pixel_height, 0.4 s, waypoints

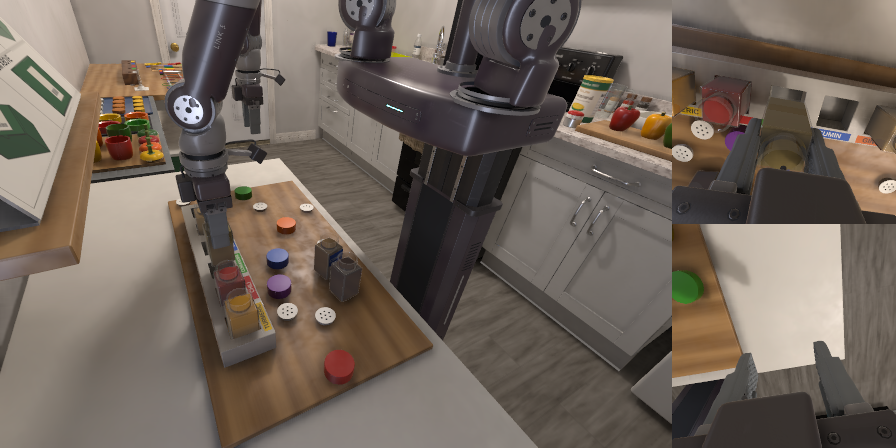R -227 332 971, 0 100 0, -47 0 88, 56. L -186 358 472, 1 100 0, -47 1 88, 43. Base. Camera 495, 4 57 82, 100 -7 0

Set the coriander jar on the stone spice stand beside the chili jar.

R251125163 L217236126500500501492 B500500500
